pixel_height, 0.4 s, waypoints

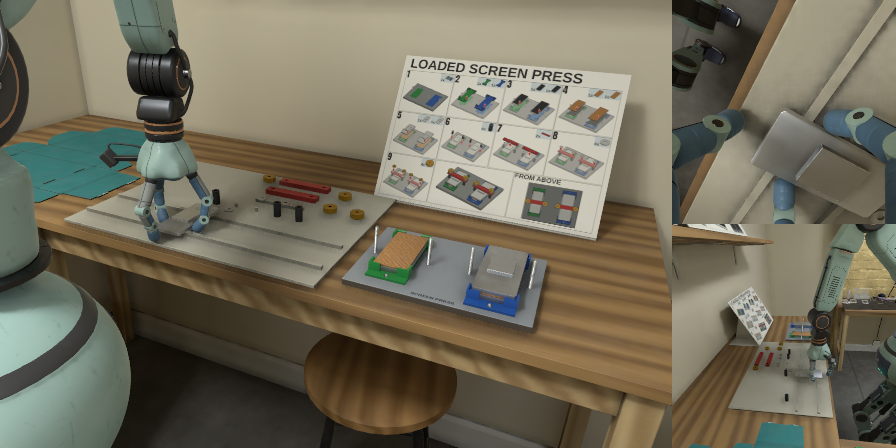R -268 399 835, -2 100 -4, 42 4 91, 67, tips 0 -42 147, 36 21 147, -36 21 147. Base. Camera 424, 1 42 91, 100 -3 0

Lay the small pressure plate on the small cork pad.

R171223025500500500475t500512500i489494500m511494500
